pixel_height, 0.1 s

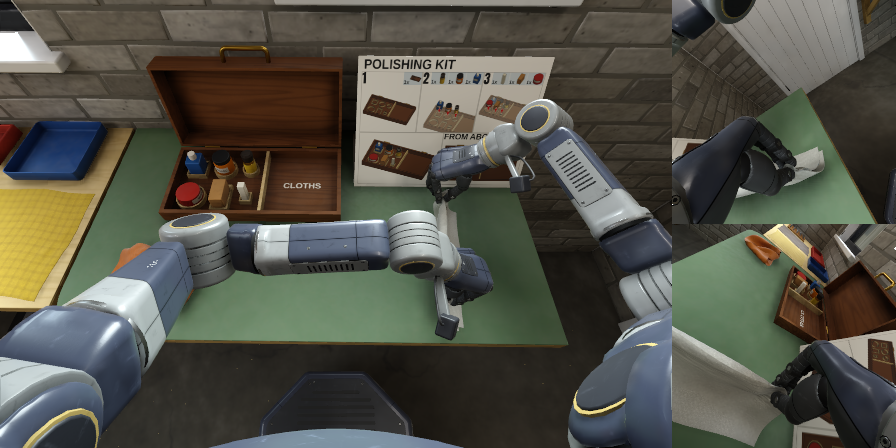R 226 579 421, 0 100 0, -98 0 20, 0, tips 17 32 123, 23 46 124, 6 43 123, -10 43 56, -22 42 51. L 215 579 192, 1 100 0, -100 1 -10, 0, tips 13 -35 124, 23 -46 124, 6 -48 126, -10 -43 56, -22 -41 51. Base. Head 0 59. Camera 676, 0 86 52, 100 0 0

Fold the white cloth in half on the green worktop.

R420202068500500500500t502531487i495486493m498489492r500500500l500500500 L430300069500500501500t506466484i495514493m498517489r500500500l500500500 B500500500
